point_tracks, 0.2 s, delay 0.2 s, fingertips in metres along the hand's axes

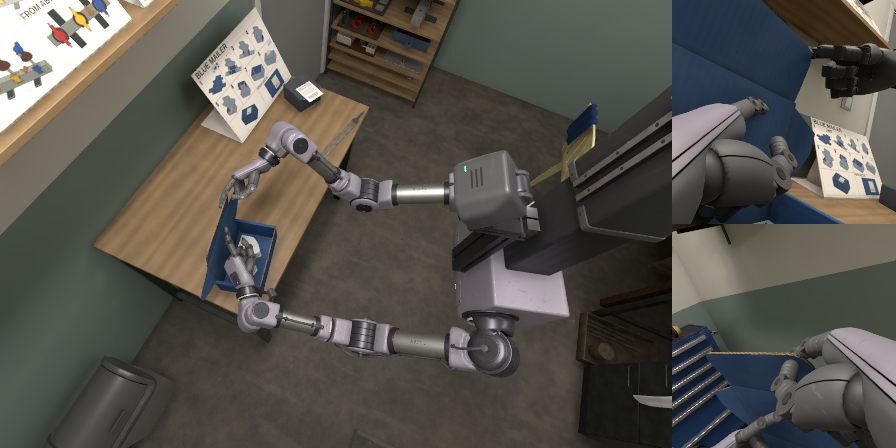R -251 -51 943, -4 99 15, -98 -2 -18, 0, tips 33 78 94, 27 112 120, 5 40 64, -11 38 59, -27 36 54. L -263 65 1047, 18 -66 73, 68 61 40, 0, tips 33 -78 95, 30 -143 97, 5 -40 64, -11 -37 59, -27 -37 54. Base. Camera 1940, 10 -42 -90
0: (245.3, 160.9, 0.926)
1: (248.8, 204.7, 0.945)
2: (241.4, 204.5, 0.942)
3 thumb: (0.033, 0.078, 0.094)
4 index: (0.027, 0.112, 0.120)
5 middle: (0.005, 0.040, 0.064)
6 ring: (-0.011, 0.038, 0.059)
7 little: (-0.027, 0.036, 0.054)
10: (235.0, 274.1, 0.960)
11: (252.7, 246.0, 1.051)
12: (247.6, 242.2, 1.043)
13 thumb: (0.033, -0.078, 0.095)
14 index: (0.030, -0.143, 0.097)
15 middle: (0.005, -0.040, 0.064)
16 ring: (-0.011, -0.037, 0.059)
17 little: (-0.027, -0.037, 0.054)
base: (0.000, 0.000, 0.000)

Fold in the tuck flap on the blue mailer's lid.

0: (258.4, 167.4, 0.945)
1: (261.9, 210.1, 0.965)
2: (254.7, 210.0, 0.961)
3 thumb: (0.032, 0.078, 0.095)
4 index: (0.027, 0.110, 0.121)
7 little: (-0.027, 0.037, 0.054)
10: (234.5, 273.9, 0.960)
11: (252.3, 245.8, 1.051)
12: (247.2, 242.0, 1.043)
14 index: (0.030, -0.142, 0.099)
